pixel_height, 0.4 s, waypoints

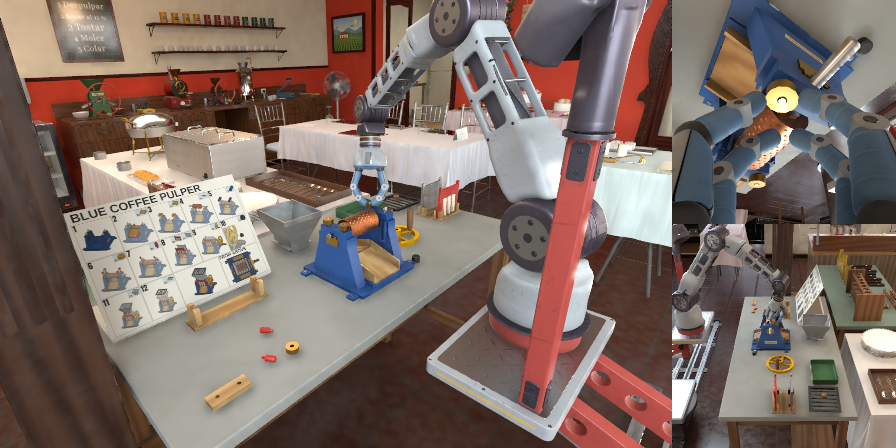R 82 366 1053, -4 97 -26, 98 -1 -18, 25, tips 18 -22 147, 18 20 147, -18 12 144, -18 -11 145. Base. Camera 550, -1 38 92, 100 3 0

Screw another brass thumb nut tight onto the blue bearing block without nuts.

R373198188500396500510t500497499i500505499m500511501r500489501 B500500500
